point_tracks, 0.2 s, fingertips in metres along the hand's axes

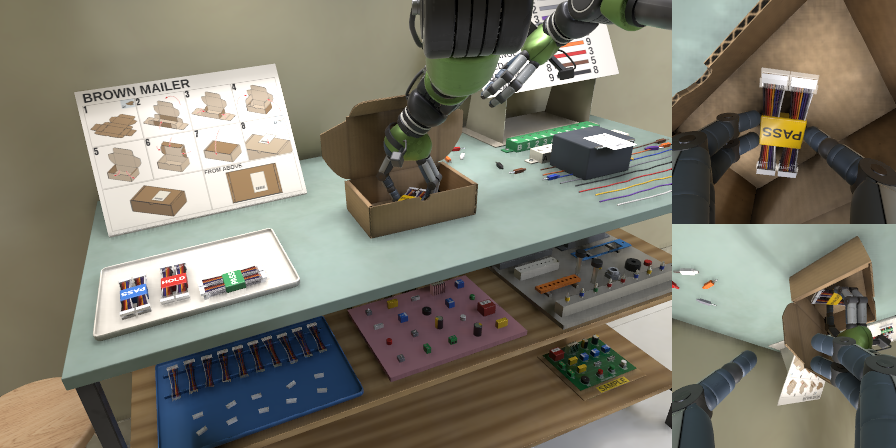R 307 -261 950, -62 61 50, -23 47 -85, 50, tips 0 -35 145, 12 34 147, -12 32 146. L 145 -53 957, 10 85 51, -89 -16 43, 40, tips 0 27 144, 12 -30 146, -12 -30 147. Base. Camera 443, -8 -88 -47
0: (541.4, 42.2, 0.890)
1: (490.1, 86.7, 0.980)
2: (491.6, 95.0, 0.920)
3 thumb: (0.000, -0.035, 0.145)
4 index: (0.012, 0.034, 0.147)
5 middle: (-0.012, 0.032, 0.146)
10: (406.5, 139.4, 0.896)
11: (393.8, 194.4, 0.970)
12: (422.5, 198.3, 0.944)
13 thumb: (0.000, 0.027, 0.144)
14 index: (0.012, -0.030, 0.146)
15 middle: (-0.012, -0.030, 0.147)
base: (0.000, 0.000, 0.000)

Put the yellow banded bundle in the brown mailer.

0: (541.6, 42.2, 0.889)
1: (490.3, 86.7, 0.979)
2: (491.8, 95.0, 0.919)
3 thumb: (0.000, -0.034, 0.145)
4 index: (0.012, 0.033, 0.147)
5 middle: (-0.012, 0.033, 0.146)
10: (406.1, 144.6, 0.901)
11: (397.2, 199.6, 0.971)
12: (418.7, 202.6, 0.951)
13 thumb: (0.000, 0.013, 0.140)
14 index: (0.012, -0.019, 0.144)
15 middle: (-0.012, -0.017, 0.144)
